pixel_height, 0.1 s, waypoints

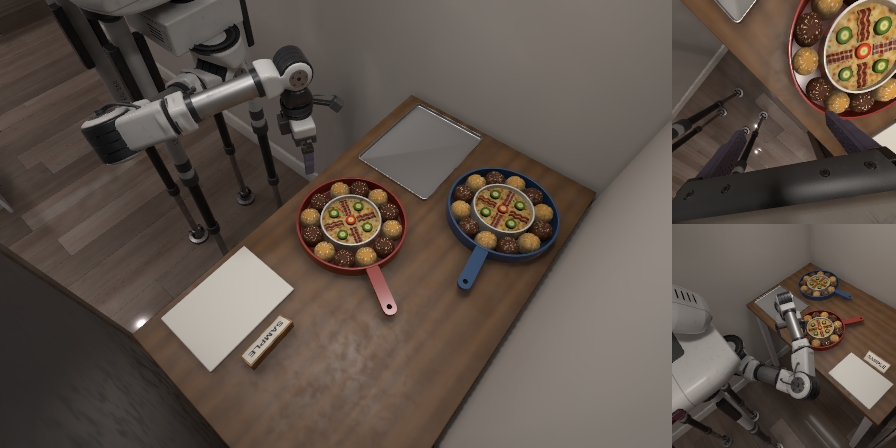R -83 692 650, 1 100 -2, 32 -2 -95, 110. Camera 830, 0 84 54, 100 0 0

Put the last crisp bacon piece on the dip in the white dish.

R293145140501500501500
